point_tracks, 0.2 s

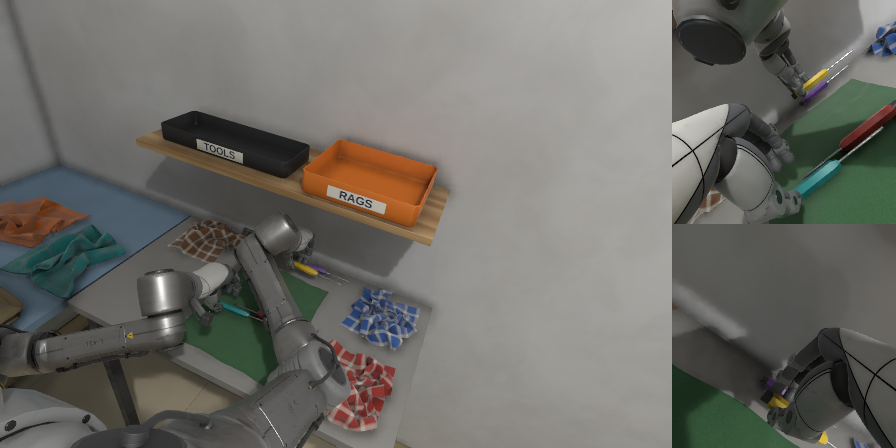R -113 101 1035, -8 75 66, 40 -58 71, 12, tips 16 34 134, 25 63 136, 6 62 135, -11 60 132. L -265 180 911, -4 61 79, -44 70 -56, 32, tips 15 -27 134, 25 -75 136, 6 -75 135, -12 -75 131. Base. Camera 752, 13 -81 -57
0: (294.3, 227.7, 0.956)
1: (291.1, 263.8, 1.024)
2: (296.7, 256.1, 1.047)
3: (0.016, 0.034, 0.134)
4: (0.025, 0.063, 0.136)
5: (0.006, 0.062, 0.135)
6: (-0.011, 0.060, 0.132)
10: (214.7, 272.2, 0.816)
11: (218.8, 306.3, 0.896)
12: (231.8, 289.1, 0.925)
13: (0.015, -0.027, 0.134)
14: (0.025, -0.075, 0.136)
15: (0.006, -0.075, 0.135)
16: (-0.012, -0.075, 0.131)
base: (0.000, 0.000, 0.000)

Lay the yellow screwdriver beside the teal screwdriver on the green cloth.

0: (307.6, 235.1, 0.929)
1: (305.3, 269.0, 1.005)
2: (308.7, 263.8, 1.018)
3: (0.018, 0.056, 0.126)
4: (0.023, 0.050, 0.131)
5: (0.006, 0.055, 0.132)
6: (-0.011, 0.056, 0.130)
10: (216.6, 273.6, 0.813)
11: (220.3, 307.8, 0.893)
12: (234.1, 290.9, 0.921)
14: (0.025, -0.075, 0.135)
16: (-0.012, -0.076, 0.131)
